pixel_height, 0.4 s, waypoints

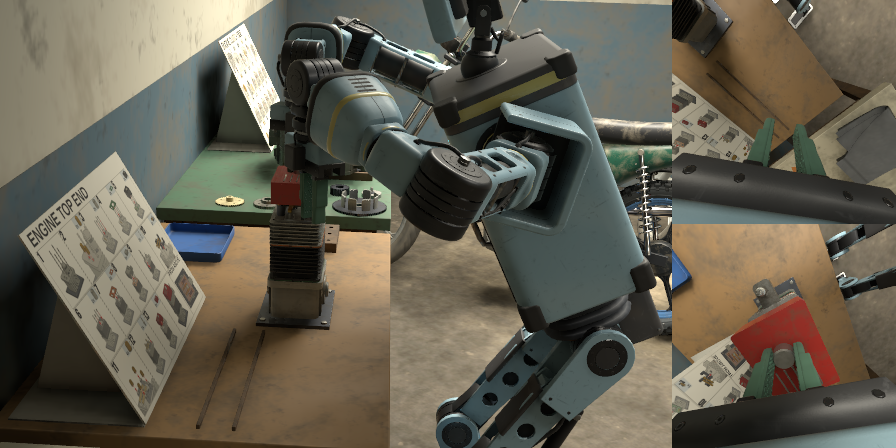R -56 463 1709, 0 100 -1, 95 0 -31, 25. L -23 445 1365, 0 100 0, 51 0 -86, 25. Base. Camera 760, 1 32 95, 100 -3 0

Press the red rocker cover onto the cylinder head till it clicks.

R299181266500500500475 L312212315
